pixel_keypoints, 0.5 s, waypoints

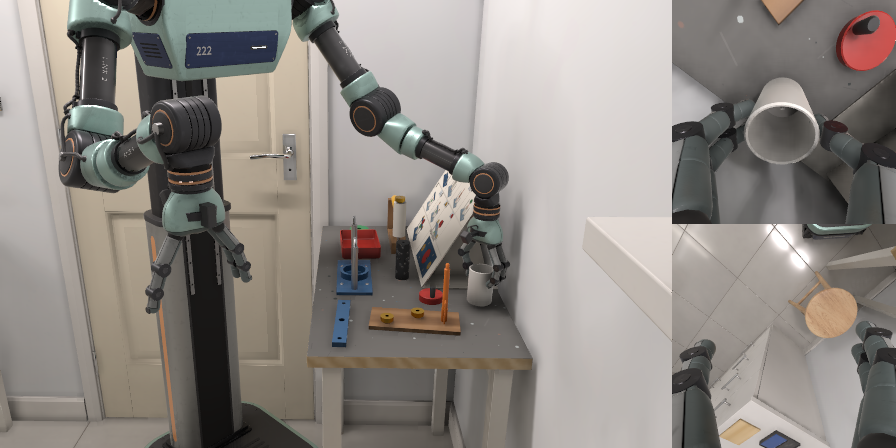R -197 89 871, 0 94 34, 71 -24 66, 126, tips 0 -75 146, 12 74 147, -12 74 147. L 341 122 1421, 0 94 34, -63 -27 73, 50, tips 0 33 145, 12 -34 146, -12 -34 146. Base. Camera 672, 0 -94 -34

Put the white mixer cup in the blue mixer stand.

R357472501319614501405567501 L617459498605527494623538502t500483496i500513498m500514498
